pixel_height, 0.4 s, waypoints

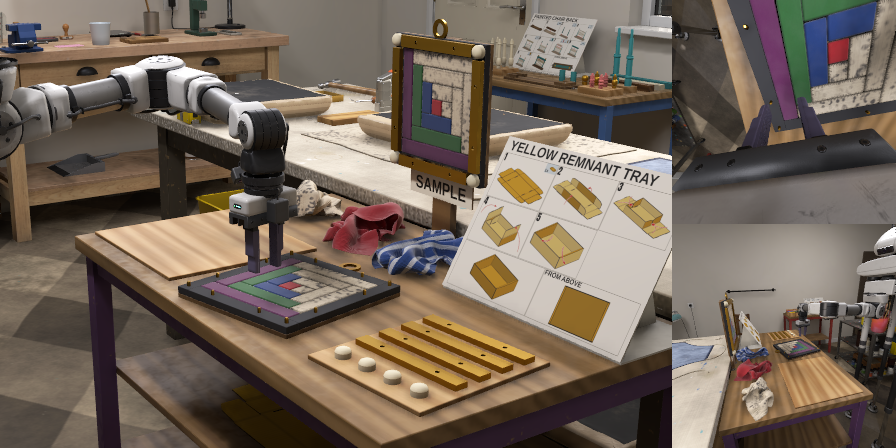R -116 544 1643, 0 100 -1, 69 0 72, 38. Base. Camera 642, 0 28 96, 100 0 0

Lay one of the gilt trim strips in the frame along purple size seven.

R264258102500500500500
